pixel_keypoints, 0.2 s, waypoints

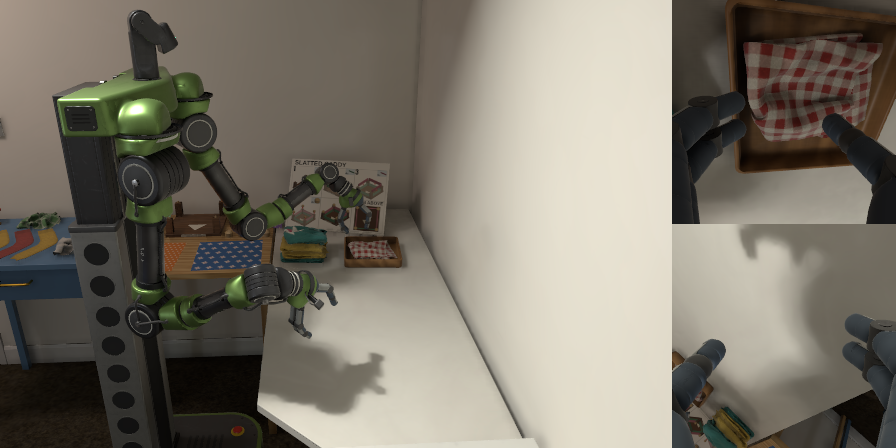R -44 237 1425, 34 67 66, -67 67 -33, 90, tips 0 -54 146, 12 53 147, -12 53 147. L 76 12 2083, 18 91 37, 98 -16 -9, 58, tips 0 38 146, 12 -37 147, -12 -37 147. Base. Camera 914, 0 -92 -38

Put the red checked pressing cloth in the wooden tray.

R464594500497611501467661499t500500500i500500500m500500500 L516452498532494498509499498t500503500i500497500m500496500 B500500500
